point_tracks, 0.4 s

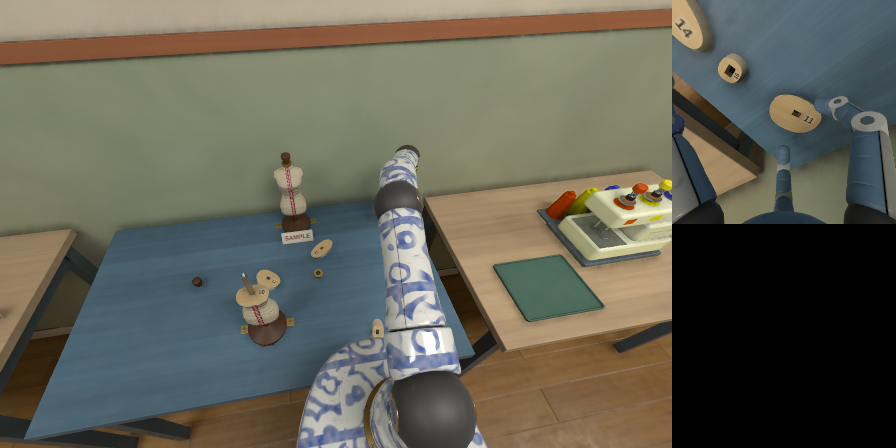R 209 -31 1023, 0 66 75, -55 -63 55, 121, tips 0 -111 127, 41 23 147, -41 23 147. Base. Camera 803, 0 -66 -76
0: (398.3, 189.8, 0.932)
1: (406.0, 226.9, 0.984)
2: (380.3, 203.0, 1.061)
3: (0.000, -0.111, 0.127)
4: (0.041, 0.023, 0.147)
5: (-0.041, 0.023, 0.147)
base: (0.000, 0.000, 0.000)

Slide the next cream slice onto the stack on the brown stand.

0: (397.2, 196.1, 0.954)
1: (405.0, 232.0, 1.006)
2: (379.6, 208.3, 1.083)
